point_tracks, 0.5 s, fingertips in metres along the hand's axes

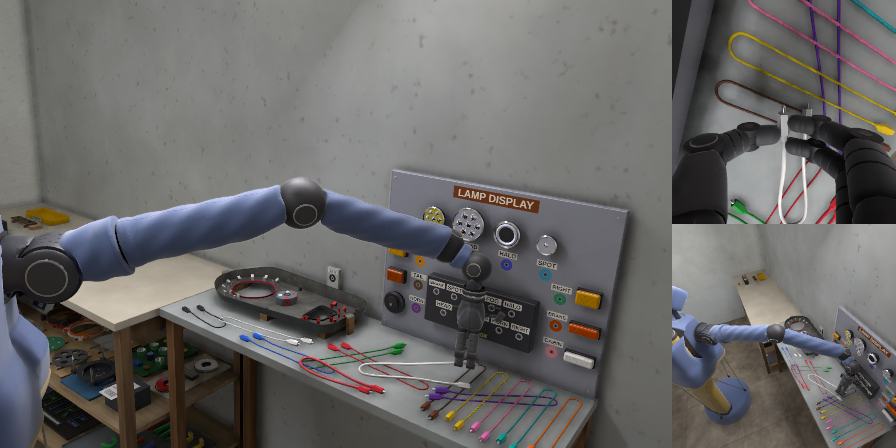R 343 370 1598, -7 98 18, -27 16 -95, 5, tips 0 -15 159, 15 13 160, -15 12 160. Base. Camera 832, 4 -96 -28
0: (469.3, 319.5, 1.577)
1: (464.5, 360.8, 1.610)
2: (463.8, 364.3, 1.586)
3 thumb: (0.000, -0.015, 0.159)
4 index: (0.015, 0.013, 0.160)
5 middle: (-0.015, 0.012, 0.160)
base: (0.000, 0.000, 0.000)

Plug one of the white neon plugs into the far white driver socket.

0: (469.5, 318.4, 1.576)
1: (464.4, 360.0, 1.607)
2: (463.9, 362.8, 1.588)
3 thumb: (0.000, -0.004, 0.152)
4 index: (0.015, 0.002, 0.154)
5 middle: (-0.015, 0.003, 0.155)
